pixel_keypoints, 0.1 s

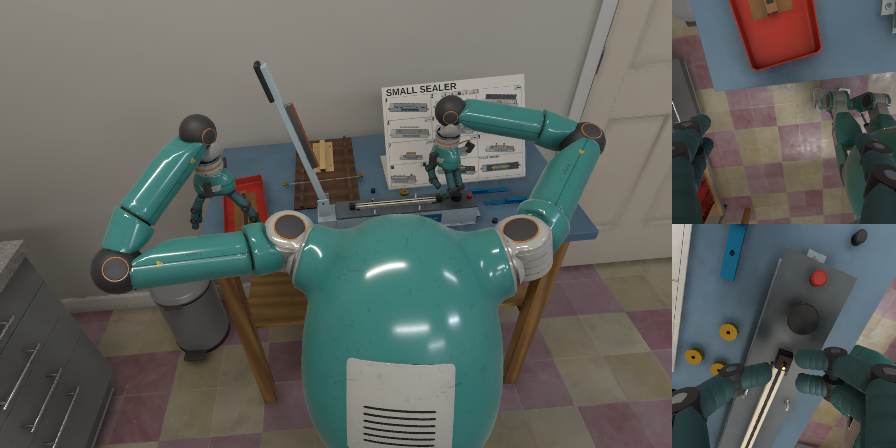R 283 -87 1178, 7 75 65, 45 56 -70, 18, tips 0 -18 129, 12 17 131, -12 17 131. L -256 -6 1026, 8 75 66, 99 2 -14, 126, tips 0 75 145, 12 -74 147, -12 -74 147. Base. Camera 826, -8 -75 -66

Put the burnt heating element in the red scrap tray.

R608400509598450511609464506t500500500i500500500m500500500 L377432500 B500500500
